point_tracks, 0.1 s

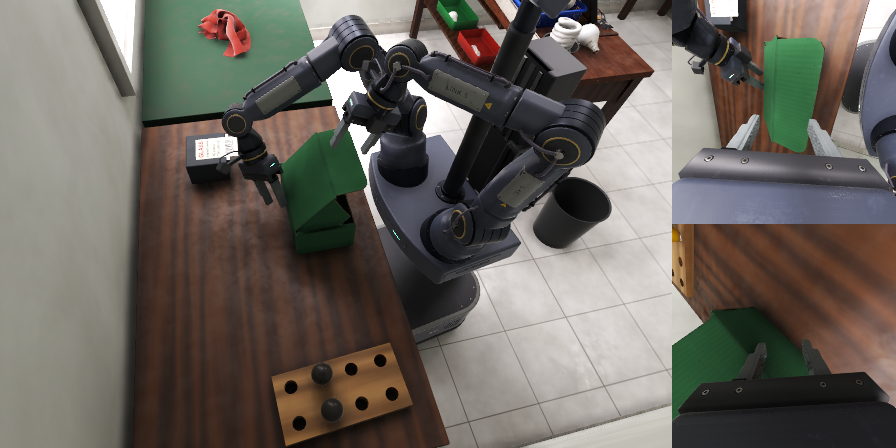R -157 -60 1083, 32 82 48, -71 -13 70, 51. L 32 -176 933, -44 57 69, 87 8 49, 69. Camera 944, 5 -56 -83
0: (255.2, 158.4, 1.026)
1: (282.7, 201.0, 1.059)
2: (266.1, 198.5, 1.108)
10: (377.0, 102.5, 0.851)
11: (366.1, 147.5, 0.955)
12: (331.9, 140.4, 0.911)

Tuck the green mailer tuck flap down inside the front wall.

0: (255.3, 158.4, 1.026)
1: (282.8, 201.0, 1.059)
2: (266.2, 198.5, 1.108)
10: (375.5, 103.3, 0.852)
11: (364.7, 148.2, 0.956)
12: (330.5, 141.2, 0.912)
